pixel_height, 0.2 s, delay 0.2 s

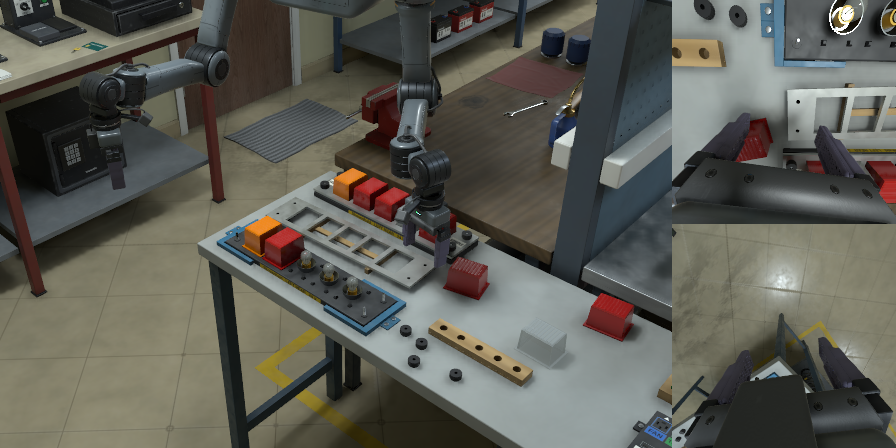R -521 946 1611, 0 100 0, -33 0 95, 94. L 184 1049 1437, -1 100 1, -60 -1 80, 91. Base. Camera 1154, -1 56 83, 100 1 0

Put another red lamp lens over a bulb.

R115172208 L463252096500459499500 B500500500
